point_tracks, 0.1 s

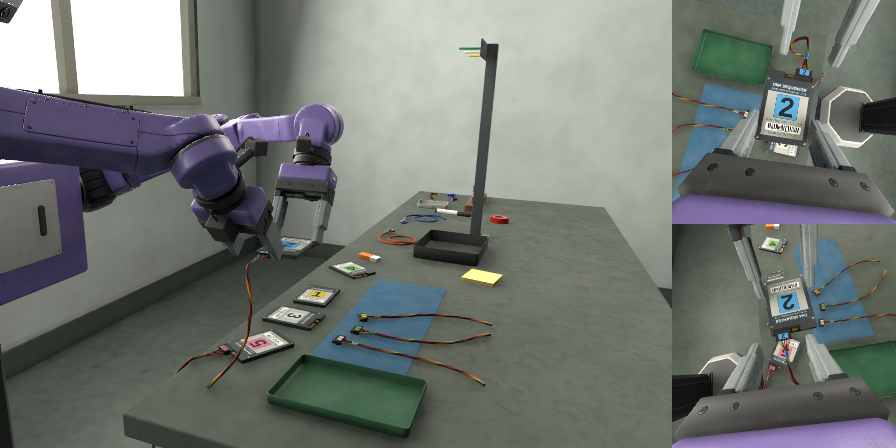R -123 35 785, 22 59 78, 93 11 -34, 60. L -69 18 881, -18 95 -26, -95 -10 31, 69. Camera 409, 3 -97 -24
0: (224.9, 196.7, 0.691)
1: (232.5, 242.7, 0.798)
2: (278.4, 249.2, 0.771)
10: (308.7, 169.5, 0.912)
11: (271.4, 230.9, 0.895)
12: (319.0, 236.5, 0.868)

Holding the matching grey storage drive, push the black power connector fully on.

0: (202.4, 188.1, 0.639)
1: (213.8, 238.6, 0.746)
2: (262.2, 245.4, 0.719)
10: (299.2, 171.0, 0.889)
11: (266.2, 235.5, 0.864)
12: (311.6, 239.3, 0.848)
